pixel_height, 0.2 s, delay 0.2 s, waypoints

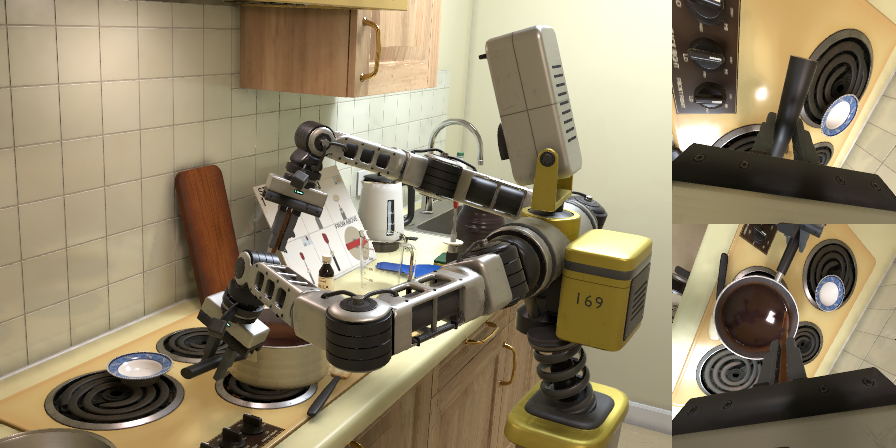R -95 411 1438, -31 94 -13, -93 -33 -19, 9. L -187 581 1246, -37 91 19, -77 -42 48, 23. Base. Camera 673, 1 25 97, 100 -4 0

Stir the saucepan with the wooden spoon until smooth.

R277248250500500500491 L213366093501499500494 B500500500
